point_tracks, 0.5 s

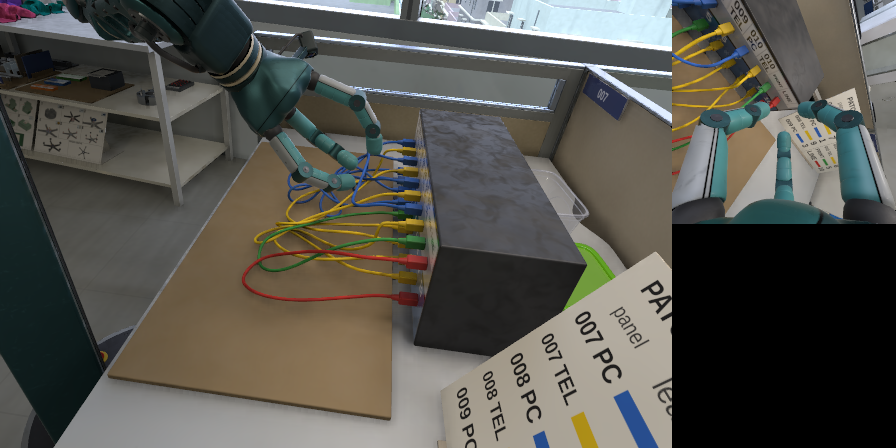R 20 -74 486, 76 58 29, 22 18 -96, 39, tips 0 -28 152, 24 14 153, -24 14 152. Base. Camera 442, 7 -82 -57
0: (269.8, 90.6, 0.452)
1: (346.3, 158.8, 0.515)
2: (359.6, 160.6, 0.458)
3: (0.000, -0.028, 0.152)
4: (0.024, 0.014, 0.153)
5: (-0.024, 0.014, 0.152)
base: (0.000, 0.000, 0.000)

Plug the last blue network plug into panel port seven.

done
